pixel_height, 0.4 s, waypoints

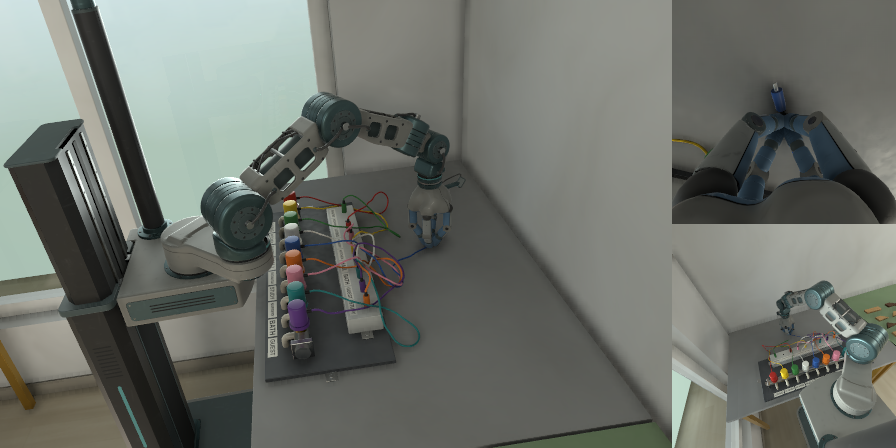R 169 772 1165, 0 100 0, -29 0 -96, 2, tips 0 -10 160, 10 0 160, 0 11 159, -11 0 160. Base. Camera 782, -5 52 85, 100 10 0

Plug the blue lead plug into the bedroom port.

R430238009500500500545t500476498i522500498m500521498r478500498 B500500500
